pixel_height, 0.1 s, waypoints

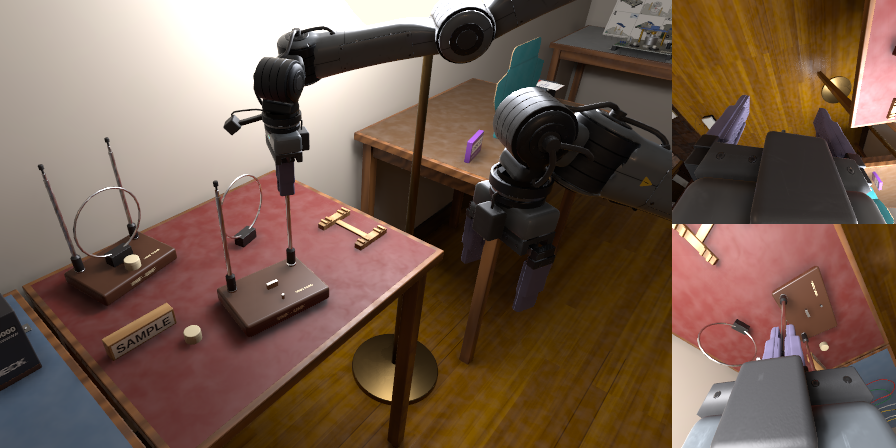R -95 472 816, 0 100 0, 31 0 -95, 8. L 214 418 492, 0 100 0, -42 0 91, 94. Base. Camera 698, 0 56 83, 100 0 0

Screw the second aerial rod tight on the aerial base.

R285186226500556500492 L496274280 B500500500
